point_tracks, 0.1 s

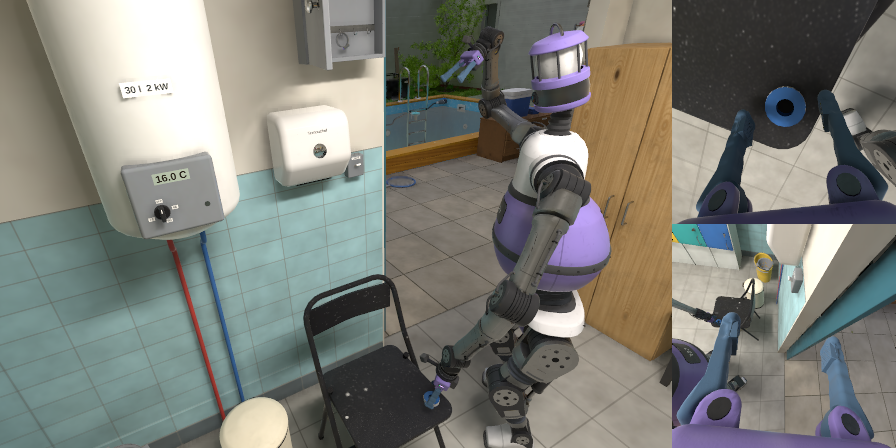R 453 -568 1446, -70 71 7, -29 -37 88, 100. L 339 591 1295, -20 81 55, 45 -42 79, 80. Camera 1622, -6 -89 -45
0: (473.6, 54.2, 1.438)
1: (460.3, 77.5, 1.393)
2: (442.9, 76.8, 1.499)
10: (444.8, 372.2, 1.229)
11: (435.5, 381.4, 1.335)
12: (428.6, 404.0, 1.256)

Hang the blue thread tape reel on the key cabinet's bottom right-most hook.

0: (473.5, 54.2, 1.438)
1: (460.3, 77.5, 1.393)
2: (442.8, 76.9, 1.499)
10: (443.9, 375.0, 1.237)
11: (434.7, 383.9, 1.342)
12: (427.8, 406.5, 1.263)
